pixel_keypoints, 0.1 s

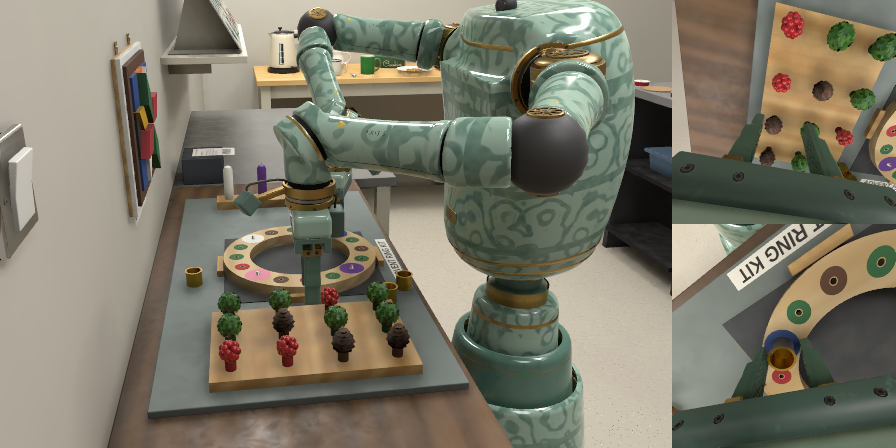R 1 0 1373, 0 93 36, -17 36 -92, 40. L -35 85 918, 0 93 36, -12 -36 92, 48. Base. Camera 557, 0 -93 -36

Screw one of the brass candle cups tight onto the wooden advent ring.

R499415500496491499504505501 L473469500 B500500500
